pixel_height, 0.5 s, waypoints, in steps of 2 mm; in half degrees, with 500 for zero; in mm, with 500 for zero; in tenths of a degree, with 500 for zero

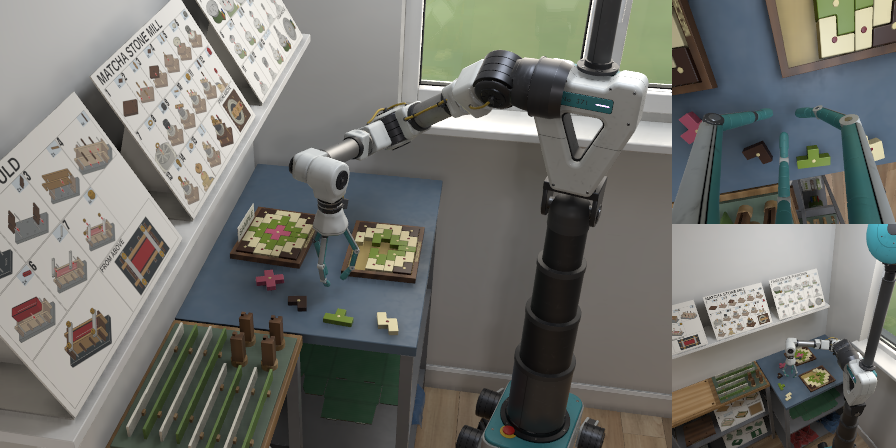R -12 1274 1694, 2 100 0, 60 -1 -80, 39, tips 0 -26 199, 23 13 200, -22 13 200. Base. Camera 2198, 0 55 83, 100 0 0

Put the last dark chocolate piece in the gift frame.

R300292457501541502499t500500500i500500500m500500500 B500500501
